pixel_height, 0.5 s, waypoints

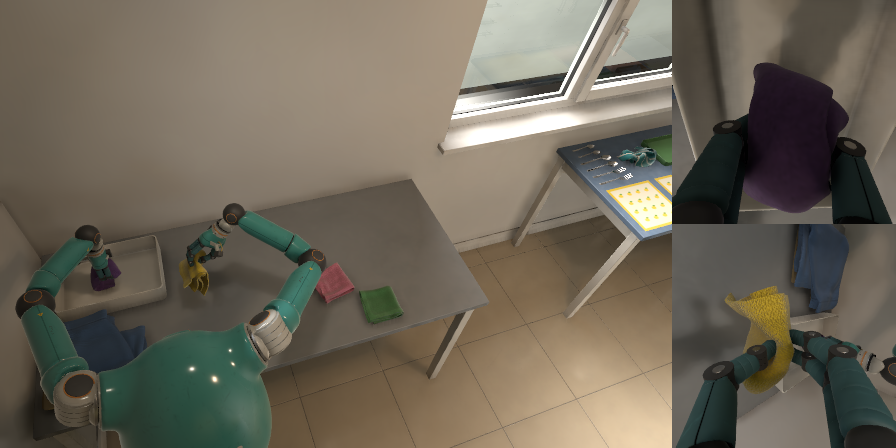R -392 1335 950, -60 75 -28, -68 -66 -32, 7, tips 0 -15 144, 12 11 147, -12 9 146. L -733 1474 978, -5 100 6, -35 -7 93, 5, tips 0 15 144, 12 -7 146, -12 -6 145. Base. Camera 1567, 5 76 65, 100 -7 0

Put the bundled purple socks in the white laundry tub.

R194260231500500500493t500513494i500487495m500489495 L093281059500500500495t500490496i500507497m500507497 B500500500
